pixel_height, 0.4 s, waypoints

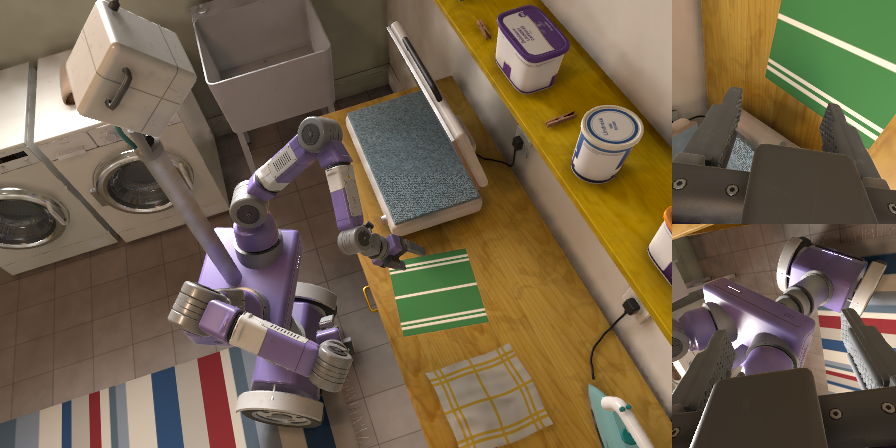R -156 1174 429, -8 83 55, 21 55 -81, 94. L 45 1344 727, 66 74 12, -72 67 -17, 70. Camera 1529, -11 84 54, 99 13 0

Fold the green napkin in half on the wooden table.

R331366329512493499500 L414277111507508480500
